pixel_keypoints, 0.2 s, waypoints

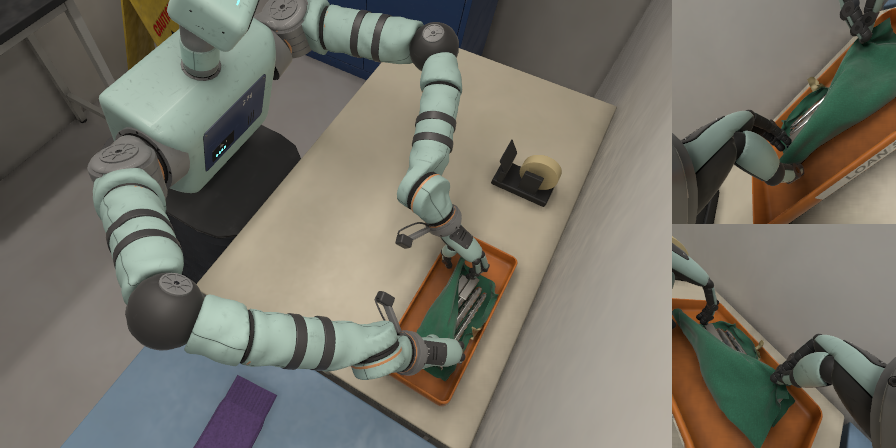R 186 214 833, 21 22 95, 97 9 -24, 0, tips 9 41 104, 17 37 104, 1 43 108. L 240 87 935, 7 55 83, -87 -37 32, 30, tips 13 -18 104, 18 -60 105, 3 -61 105. Base. Camera 883, -1 -52 -85

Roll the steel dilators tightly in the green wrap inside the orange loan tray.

R606685500t505515494i499491496m503489494 L632516500612559499632572501t500496500i500505500m500505500 B500500500
